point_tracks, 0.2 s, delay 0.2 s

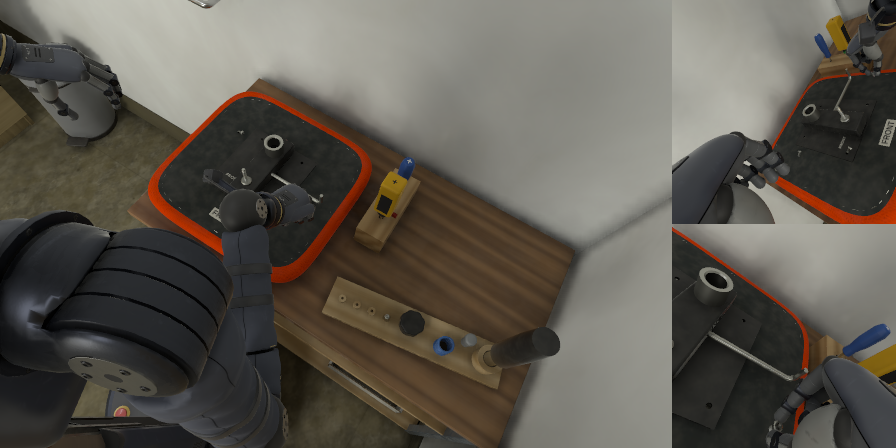R -99 -13 856, -6 43 90, 65 -67 36, 0, tips 15 36 125, 16 59 125, 6 44 72, -9 40 64, -22 40 57. L -439 -211 737, 3 39 92, -93 35 -11, 61, tips 15 -9 125, 21 -85 126, 4 -85 125, -12 -86 122, -27 -88 109. Base. Camera 902, 6 -43 -90
0: (284.6, 187.7, 0.748)
1: (284.4, 220.0, 0.852)
2: (291.1, 213.6, 0.859)
3: (0.015, 0.036, 0.125)
4: (0.016, 0.059, 0.125)
5: (0.006, 0.044, 0.072)
6: (-0.009, 0.040, 0.064)
7: (-0.022, 0.040, 0.057)
10: (46.5, 55.3, 0.626)
11: (69.5, 113.4, 0.732)
12: (114.3, 99.1, 0.741)
13: (0.015, -0.009, 0.125)
14: (0.021, -0.085, 0.126)
15: (0.004, -0.085, 0.125)
16: (-0.012, -0.086, 0.122)
17: (-0.027, -0.088, 0.109)
base: (0.000, 0.000, 0.000)

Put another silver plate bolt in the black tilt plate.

0: (261.1, 172.6, 0.780)
1: (263.6, 205.5, 0.885)
2: (270.1, 199.5, 0.892)
3: (0.016, 0.038, 0.123)
4: (0.016, 0.057, 0.125)
6: (-0.010, 0.040, 0.063)
7: (-0.021, 0.040, 0.057)
10: (47.0, 55.4, 0.627)
11: (70.0, 113.5, 0.732)
12: (114.7, 99.2, 0.742)
14: (0.021, -0.086, 0.126)
